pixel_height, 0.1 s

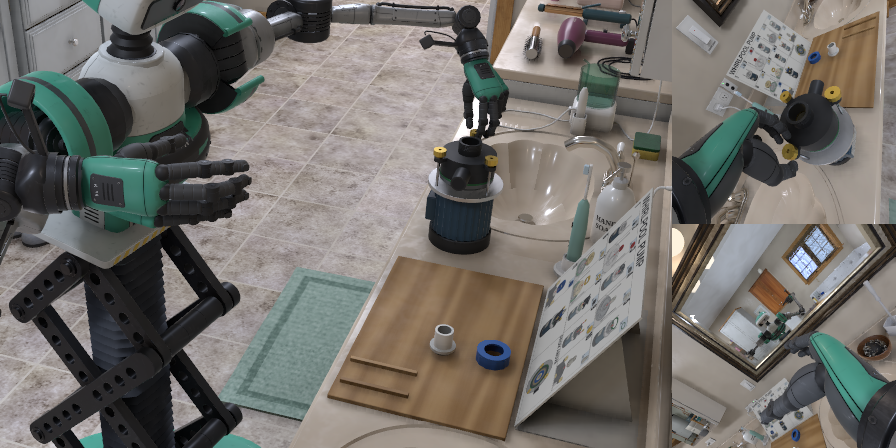R -127 492 963, 74 4 67, 67 -6 -74, 96, tips 15 -12 123, 21 106 124, 4 106 125, -13 107 122, -28 104 102. L 323 846 1824, 1 100 0, -41 1 91, 35, tips 15 -22 124, 24 -71 125, 6 -72 125, -10 -40 66, -21 -39 59. Base. Camera 1077, 2 51 86, 100 -4 0

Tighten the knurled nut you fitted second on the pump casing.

R206155585 L477119253501495500499t500500500i500500500m500500500r500500500l500500501 B500500500
